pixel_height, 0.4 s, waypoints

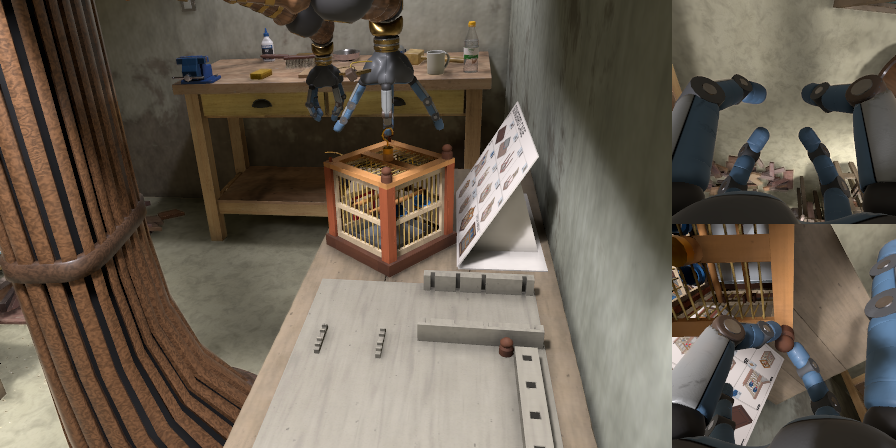R 100 414 1370, 0 100 0, 12 0 99, 17, tips 0 -18 178, 124 0 174, 0 19 178, -121 0 175. L -70 567 2073, -1 100 0, 62 1 -79, 60, tips 0 40 179, 40 0 179, 0 -40 178, -40 0 178. Camera 673, -3 44 90, 100 7 0

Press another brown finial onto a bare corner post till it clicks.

R388128251500500500485t500509494i505500496m501487493r500500500 L326113107500500500499t500500500i500500500m500500500r500500500
